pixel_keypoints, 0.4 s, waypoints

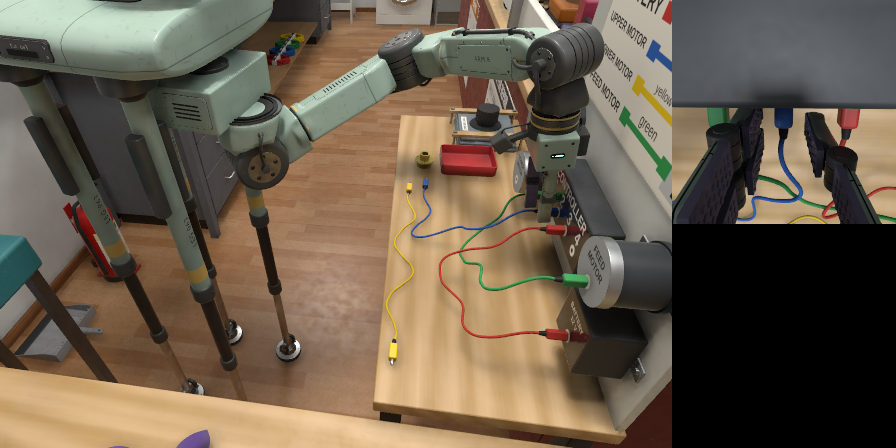R 343 -32 710, 18 76 62, -15 65 -75, 30. Base. Camera 598, -4 -76 -65

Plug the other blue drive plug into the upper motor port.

R695349499684433501692459501 B500500500
